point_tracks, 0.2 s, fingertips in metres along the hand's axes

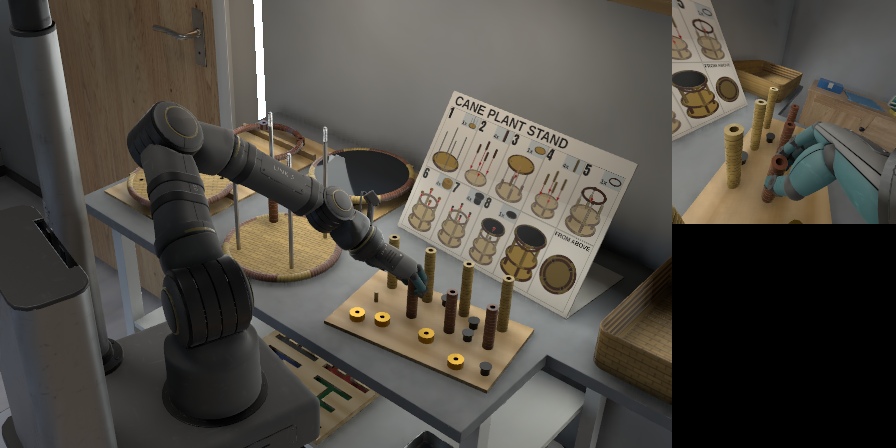R 137 106 1566, 33 54 78, 74 37 -57, 16, tips 13 22 105, 18 50 106, 3 51 105. Base. Camera 1005, 1 -84 -53
0: (393.8, 248.3, 1.473)
1: (405.0, 279.4, 1.576)
2: (421.2, 287.8, 1.555)
3 thumb: (0.013, 0.022, 0.105)
4 index: (0.018, 0.050, 0.106)
5 middle: (0.003, 0.051, 0.105)
base: (0.000, 0.000, 0.000)

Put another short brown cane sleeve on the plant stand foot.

0: (394.2, 240.4, 1.465)
1: (409.0, 274.0, 1.564)
2: (418.2, 278.7, 1.552)
3 thumb: (0.013, 0.027, 0.103)
4 index: (0.017, 0.049, 0.105)
5 middle: (0.003, 0.050, 0.105)
